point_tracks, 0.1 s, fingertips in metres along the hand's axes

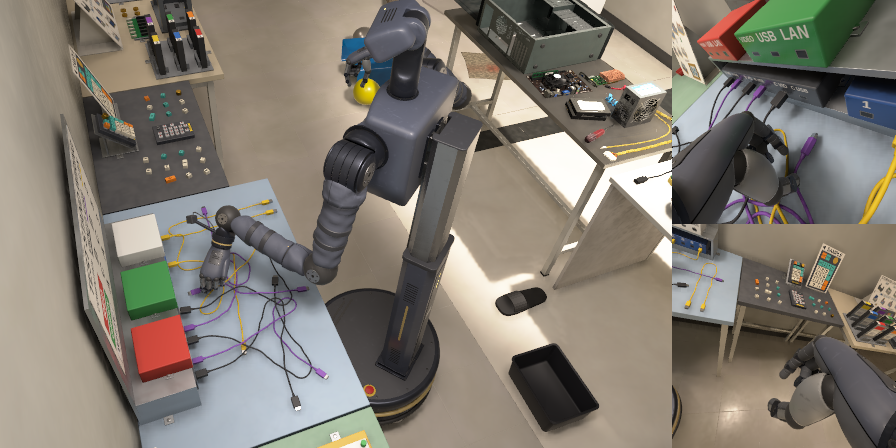R 70 -491 1981, -6 80 59, -100 -9 1, 16, tips 15 25 125, 15 69 126, 7 43 74, -10 40 66, -22 39 60. L -382 180 1695, -21 66 73, 18 -70 69, 15, tips 15 -26 124, 15 -68 125, 7 -43 73, -10 -40 66, -22 -39 58. Base. Camera 1423, 5 -67 -74
0: (358.0, 48.4, 1.910)
1: (360.1, 82.8, 1.981)
2: (349.8, 81.9, 1.981)
3 thumb: (0.015, 0.025, 0.125)
4 index: (0.015, 0.069, 0.126)
5 middle: (0.007, 0.043, 0.074)
6 ring: (-0.010, 0.040, 0.066)
7 little: (-0.022, 0.039, 0.060)
10: (208.8, 258.9, 1.608)
11: (208.9, 278.8, 1.707)
12: (205.0, 288.0, 1.683)
13 thumb: (0.015, -0.026, 0.124)
14 index: (0.015, -0.068, 0.125)
15 middle: (0.007, -0.043, 0.073)
16 ring: (-0.010, -0.040, 0.066)
17 little: (-0.022, -0.039, 0.058)
base: (0.000, 0.000, 0.000)

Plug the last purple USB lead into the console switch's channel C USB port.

0: (357.9, 48.5, 1.910)
1: (360.0, 82.8, 1.981)
2: (349.9, 82.0, 1.981)
3 thumb: (0.015, 0.025, 0.124)
7 little: (-0.021, 0.039, 0.059)
10: (205.9, 255.5, 1.598)
11: (206.8, 275.9, 1.697)
12: (203.6, 285.2, 1.673)
13 thumb: (0.015, -0.025, 0.124)
14 index: (0.015, -0.068, 0.126)
15 middle: (0.007, -0.044, 0.074)
16 ring: (-0.010, -0.041, 0.066)
17 little: (-0.021, -0.040, 0.058)
